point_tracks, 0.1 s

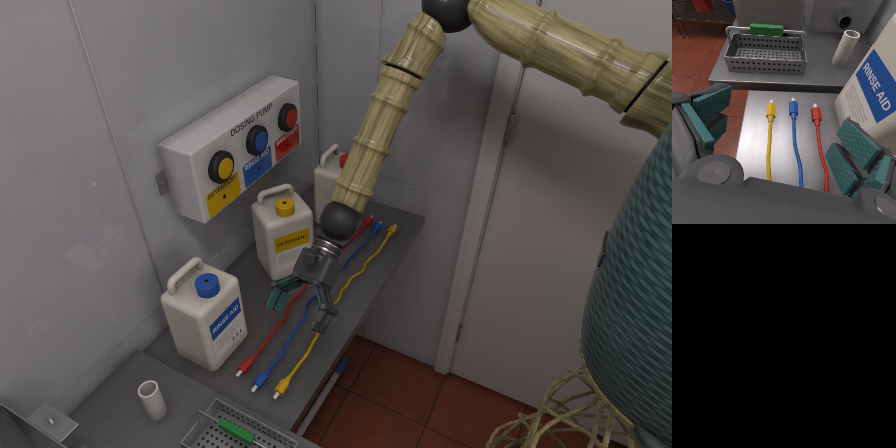R -88 196 999, -42 89 -19, -78 -24 58, 112. Camera 898, 0 -78 -63
0: (317.1, 266.1, 1.022)
1: (316.3, 331.3, 0.961)
2: (269.4, 308.0, 1.037)

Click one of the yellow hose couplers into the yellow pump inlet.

0: (317.2, 276.5, 1.025)
1: (318.5, 341.2, 0.958)
2: (267.1, 318.7, 1.025)
